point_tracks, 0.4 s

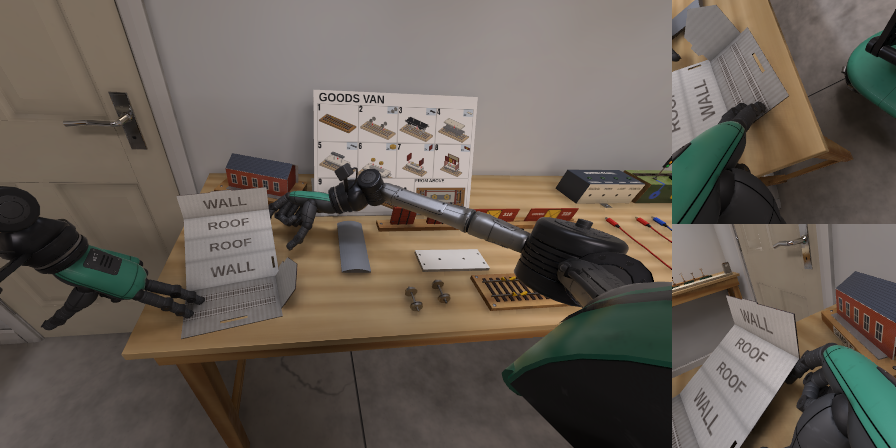R -124 19 597, -61 79 -3, -73 -55 42, 47, tips 15 4 123, 15 89 124, 6 43 74, -10 40 66, -21 39 59. L -347 154 443, -36 78 51, -87 -9 -48, 96, tips 17 30 115, 27 -146 94, 4 -162 89, -8 -30 78, -19 -32 73. Base. Camera 435, 7 -78 -63
0: (311.5, 187.6, 0.601)
1: (287.4, 240.6, 0.583)
2: (267.4, 223.2, 0.611)
3: (0.015, 0.004, 0.123)
4: (0.015, 0.089, 0.124)
5: (0.006, 0.043, 0.074)
6: (-0.010, 0.040, 0.066)
7: (-0.021, 0.039, 0.059)
10: (113.1, 267.2, 0.382)
11: (67.6, 323.1, 0.415)
12: (159.2, 317.7, 0.470)
13: (0.017, 0.030, 0.115)
14: (0.027, -0.146, 0.094)
15: (0.004, -0.162, 0.089)
16: (-0.008, -0.030, 0.078)
17: (-0.019, -0.032, 0.073)
base: (0.000, 0.000, 0.000)

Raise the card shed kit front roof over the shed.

0: (318.8, 197.0, 0.565)
1: (288.0, 251.0, 0.553)
2: (267.1, 228.6, 0.572)
3: (0.015, 0.005, 0.123)
5: (0.006, 0.044, 0.073)
10: (120.9, 272.7, 0.392)
11: (67.3, 326.4, 0.417)
12: (158.1, 323.5, 0.477)
14: (0.027, -0.137, 0.104)
15: (0.003, -0.155, 0.099)
16: (-0.009, -0.030, 0.078)
17: (-0.017, -0.033, 0.072)
